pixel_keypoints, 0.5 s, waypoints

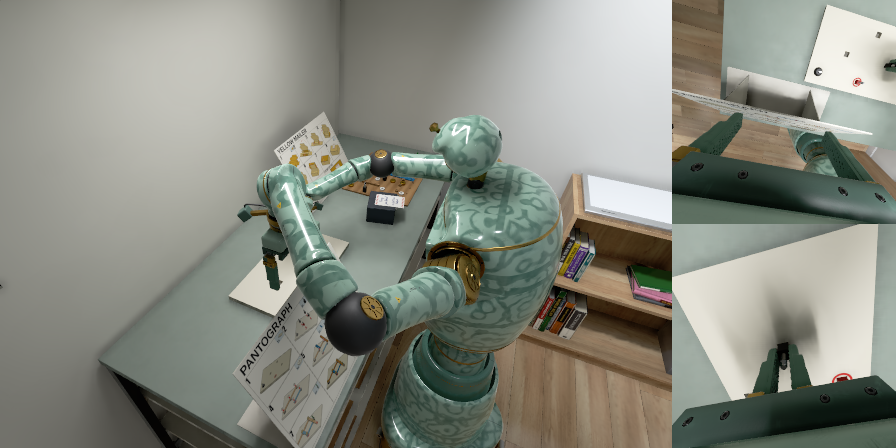R -115 82 1319, -1 78 63, 90 28 -33, 15. L -104 93 827, -1 78 63, 42 -57 71, 110. Base. Camera 937, 1 -78 -63

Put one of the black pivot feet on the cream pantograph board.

R465495503465533501469535505 L449498500 B500500500
